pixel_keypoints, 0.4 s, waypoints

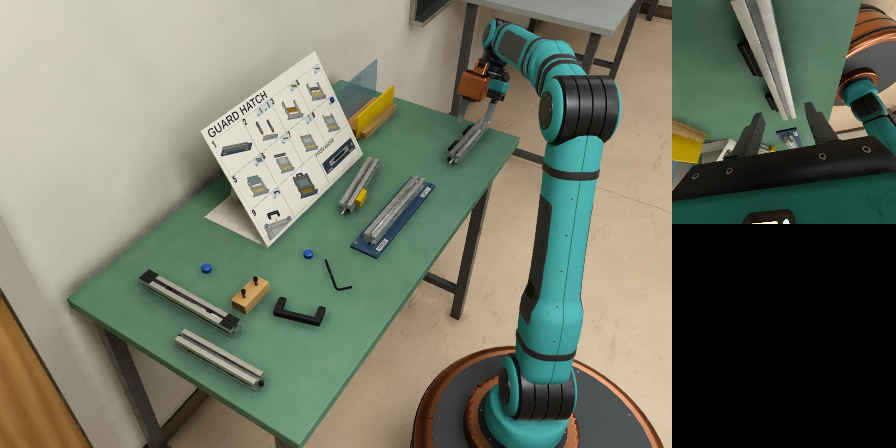R 364 -273 1605, -28 92 29, 83 38 -41, 56. Camera 977, 0 -73 -68

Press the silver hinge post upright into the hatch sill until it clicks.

R646310525
